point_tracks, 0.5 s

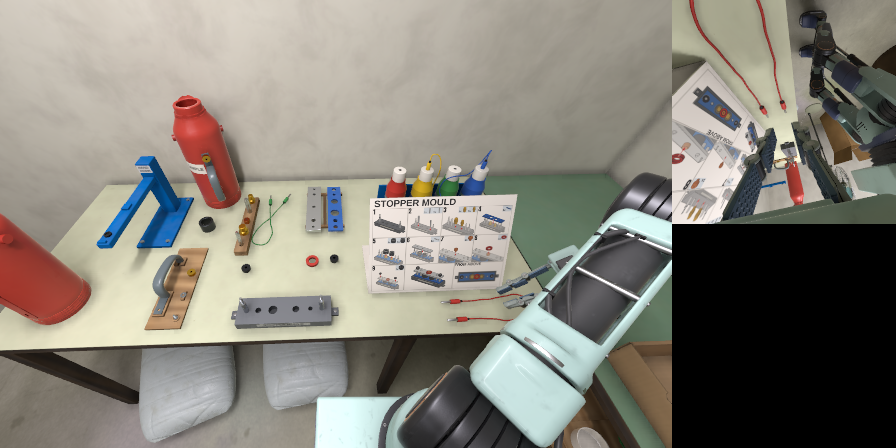R 453 187 722, -72 51 48, 7 73 -68, 30. Base. Head 0 47. Camera 782, 0 -68 -73
0: (559.5, 275.3, 0.665)
1: (504.1, 286.3, 0.739)
2: (513.6, 303.6, 0.705)
base: (0.000, 0.000, 0.000)
head: (-0.001, 0.819)

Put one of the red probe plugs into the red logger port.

0: (542.3, 293.7, 0.707)
1: (490.5, 300.8, 0.778)
2: (498.5, 317.9, 0.744)
